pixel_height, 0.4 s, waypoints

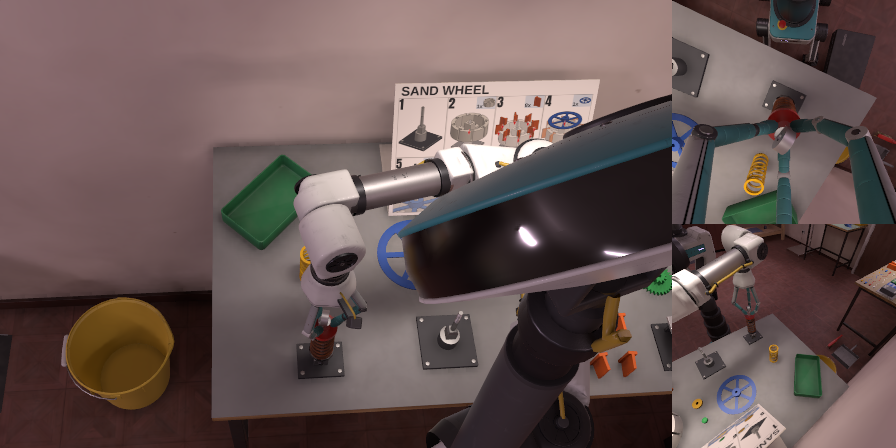R 49 1218 506, 0 100 0, -100 0 3, 16, tips 0 -15 199, 12 8 199, -13 7 199. Base. Camera 1415, 5 87 50, 100 -6 0

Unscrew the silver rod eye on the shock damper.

R324321199500553500505t500497500i502502500m498501500 B500500500
